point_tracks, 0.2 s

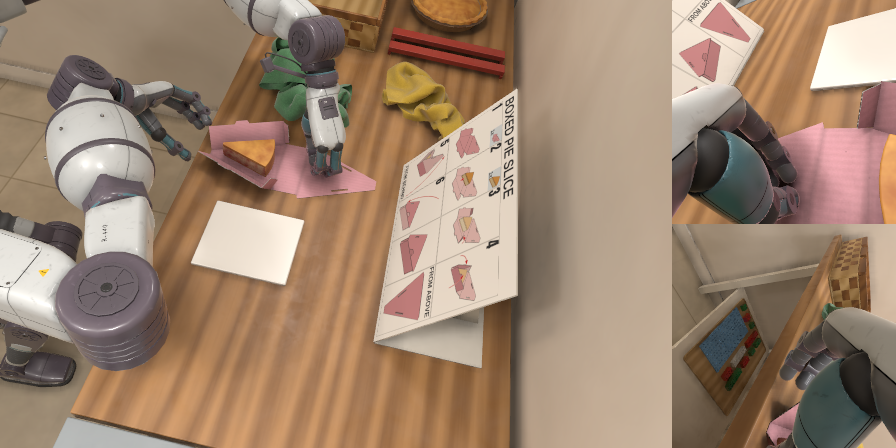R -302 -184 1087, 57 58 58, 17 -77 61, 77, tips 21 9 153, 30 106 155, 6 107 155. L -41 -128 1100, -15 56 82, -42 -79 46, 4, tips 22 -46 152, 29 -70 153, 6 -72 153. Camera 857, 10 -56 -82
0: (145.6, 93.5, 1.018)
1: (182.4, 151.0, 1.057)
2: (198.1, 120.0, 1.116)
3: (0.021, 0.009, 0.153)
4: (0.030, 0.106, 0.155)
5: (0.006, 0.107, 0.155)
10: (323.1, 122.3, 1.002)
11: (313.2, 158.5, 1.105)
12: (317.8, 166.9, 1.094)
13: (0.022, -0.046, 0.152)
14: (0.029, -0.070, 0.153)
15: (0.006, -0.072, 0.153)

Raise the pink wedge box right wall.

0: (157.0, 96.7, 1.019)
1: (193.1, 154.2, 1.060)
2: (208.3, 122.9, 1.119)
4: (0.029, 0.106, 0.155)
5: (0.006, 0.106, 0.155)
10: (322.7, 125.9, 1.011)
11: (312.1, 160.3, 1.116)
12: (317.8, 171.0, 1.102)
13: (0.022, -0.042, 0.153)
14: (0.030, -0.073, 0.154)
15: (0.006, -0.073, 0.154)
